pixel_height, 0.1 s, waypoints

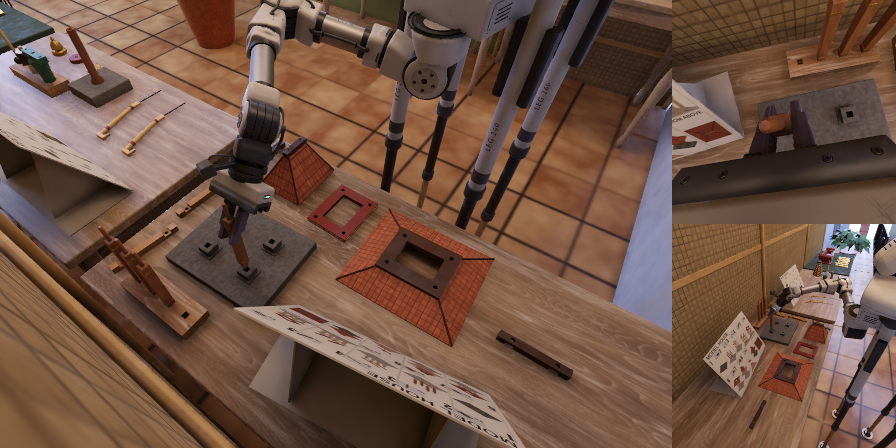R -204 589 440, -33 81 -49, -84 -1 55, 17. Base. Camera 776, 0 78 62, 100 0 0

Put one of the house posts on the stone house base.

R229234185500500500483 B499500500
